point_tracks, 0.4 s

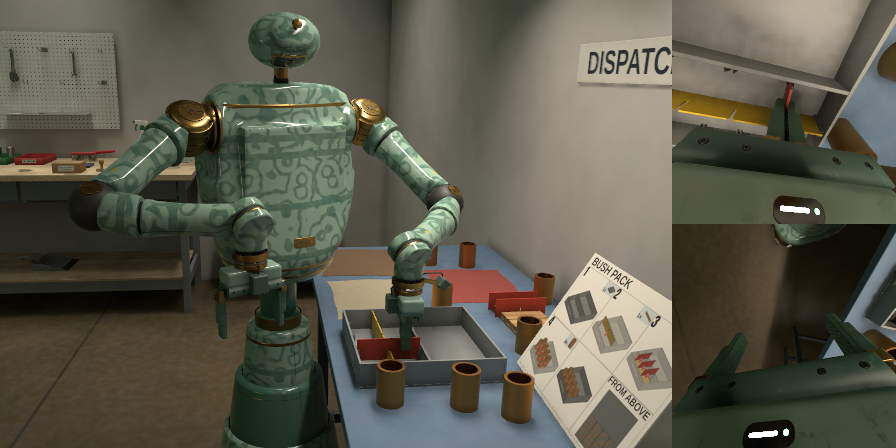R -164 197 1171, -1 97 24, 84 -12 53, 110. L 151 263 1312, -2 97 24, 11 24 -97, 2. Base. Camera 634, 1 -97 -24
0: (249.6, 265.3, 1.142)
1: (219.7, 330.9, 1.136)
2: (280.5, 317.0, 1.205)
10: (406.5, 291.1, 1.284)
11: (405.1, 345.0, 1.301)
12: (402.9, 340.6, 1.323)
base: (0.000, 0.000, 0.000)

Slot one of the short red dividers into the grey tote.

0: (249.7, 265.3, 1.142)
1: (219.7, 330.9, 1.137)
2: (280.5, 317.0, 1.205)
10: (406.3, 295.8, 1.286)
11: (404.7, 349.3, 1.305)
12: (402.7, 345.3, 1.325)
